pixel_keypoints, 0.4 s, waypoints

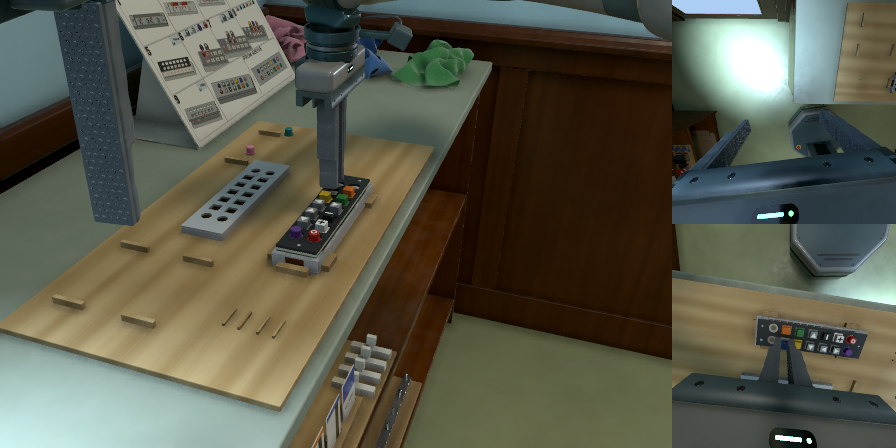R -6 -66 916, -1 87 50, -34 46 -82, 12. L -136 21 312, -1 87 50, 19 -49 85, 128. Base. Camera 459, 1 -87 -50

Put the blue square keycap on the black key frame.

R495307502498428499492440504 L146172498 B500500500
